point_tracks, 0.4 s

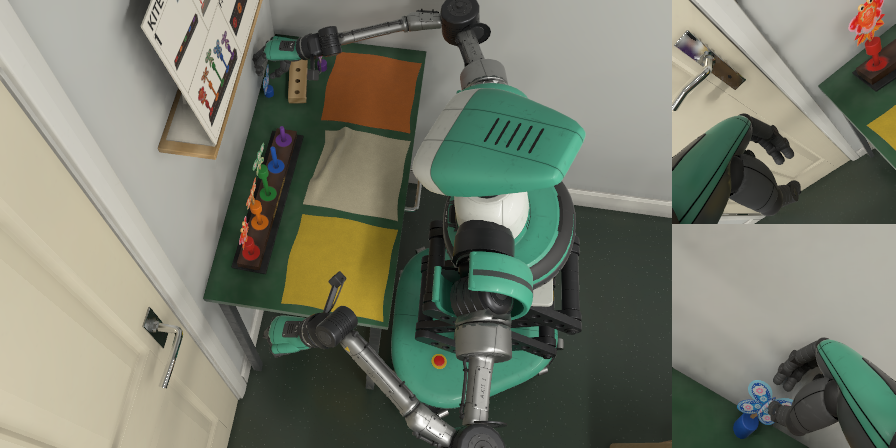R -189 -416 1819, -40 35 85, -90 -30 -30, 19, tips 15 30 124, 24 64 125, 6 64 125, -10 40 66, -21 39 60. L -95 244 1401, 2 45 89, 98 17 -10, 26, tips 15 -26 124, 24 -67 126, 7 -67 125, -10 -41 66, -21 -39 60. Base. Camera 2293, -2 -45 -89
0: (280.4, 46.3, 1.718)
1: (272.8, 74.2, 1.825)
2: (259.4, 68.9, 1.813)
3: (0.015, 0.030, 0.124)
4: (0.024, 0.064, 0.125)
5: (0.006, 0.064, 0.125)
6: (-0.010, 0.040, 0.066)
7: (-0.021, 0.039, 0.060)
10: (285.5, 320.3, 1.294)
11: (301.0, 340.4, 1.398)
12: (279.6, 336.3, 1.403)
13: (0.015, -0.026, 0.124)
14: (0.024, -0.067, 0.126)
15: (0.007, -0.067, 0.125)
16: (-0.010, -0.041, 0.066)
17: (-0.021, -0.039, 0.060)
base: (0.000, 0.000, 0.000)

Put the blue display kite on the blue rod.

0: (280.7, 48.7, 1.726)
1: (273.1, 76.4, 1.834)
2: (259.7, 71.1, 1.822)
3: (0.015, 0.030, 0.125)
4: (0.023, 0.064, 0.125)
6: (-0.010, 0.041, 0.066)
7: (-0.021, 0.039, 0.059)
10: (285.5, 320.4, 1.294)
11: (301.0, 340.4, 1.398)
12: (279.7, 336.3, 1.403)
13: (0.015, -0.025, 0.124)
